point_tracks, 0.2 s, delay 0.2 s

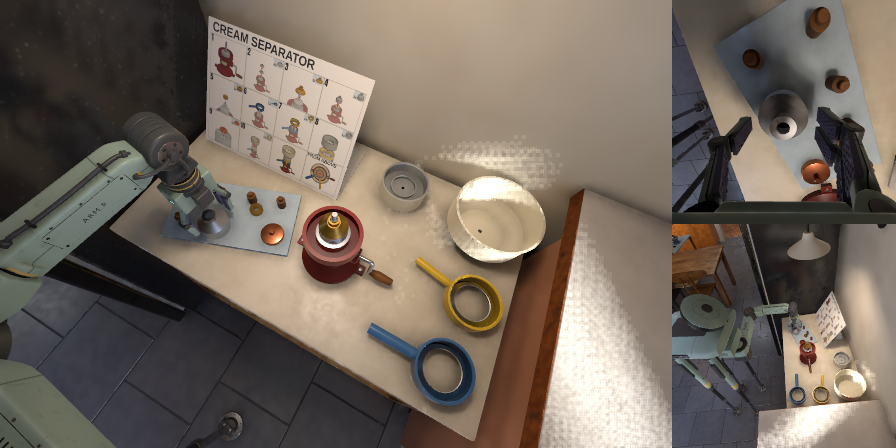R -287 -19 687, -5 44 90, 58 -72 38, 80. Base. Camera 690, 4 -44 -90
0: (187.7, 185.5, 0.579)
1: (191.7, 230.5, 0.668)
2: (224.3, 199.3, 0.706)
base: (0.000, 0.000, 0.000)

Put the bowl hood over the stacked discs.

0: (193.5, 193.7, 0.606)
1: (196.6, 236.0, 0.695)
2: (227.8, 205.6, 0.732)
